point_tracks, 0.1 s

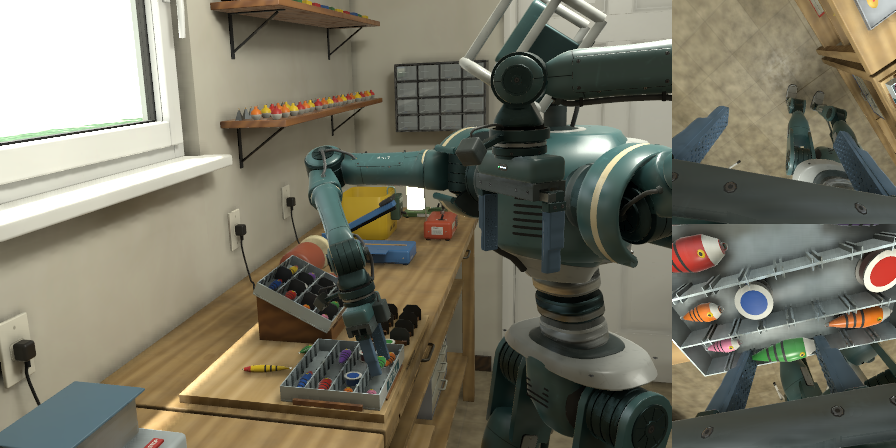R 81 258 1291, 30 95 13, 28 -22 93, 61. L 225 33 848, 5 97 22, -39 -18 90, 110. Base. Camera 603, -5 -97 -22
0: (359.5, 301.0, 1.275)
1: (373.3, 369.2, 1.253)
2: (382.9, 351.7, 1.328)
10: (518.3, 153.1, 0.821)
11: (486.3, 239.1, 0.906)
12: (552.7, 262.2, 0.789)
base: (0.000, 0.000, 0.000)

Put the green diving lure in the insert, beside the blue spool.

0: (359.6, 303.5, 1.276)
1: (374.0, 370.6, 1.259)
2: (382.4, 355.2, 1.325)
10: (518.2, 153.1, 0.822)
11: (486.2, 239.1, 0.906)
12: (552.6, 262.2, 0.789)
